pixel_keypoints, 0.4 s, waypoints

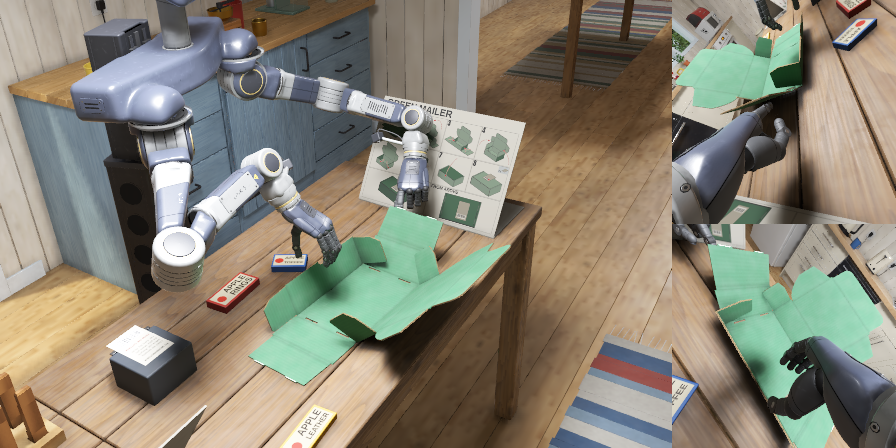R -49 68 1554, -4 86 50, 98 13 -14, 52, tips 15 13 125, 21 80 125, 4 80 125, -13 81 121, -27 83 109. L 186 -33 1824, 6 86 51, 19 -51 84, 0, tips 38 -83 86, 27 -145 95, 5 -40 64, -10 -38 59, -21 -37 55. Base. Camera 959, -6 -86 -50

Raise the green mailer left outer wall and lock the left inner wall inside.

R489486454464562437496562459t500501500i501500500m500501500r500500500l500500500 L569418500t500500500i501499499m500500500r500500499l501500500 B500500500
